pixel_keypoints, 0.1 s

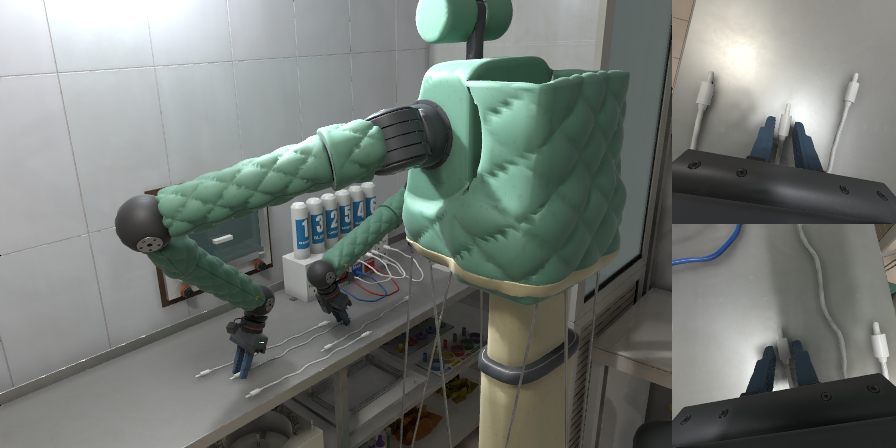R 23 314 1813, 33 77 55, 70 20 -69, 24. L -268 414 1549, -26 97 2, -69 -20 70, 24. Base. Camera 880, -4 -95 -31

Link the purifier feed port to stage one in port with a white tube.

R494604500504640496508643505 L415658500402717495406721506 B500500500
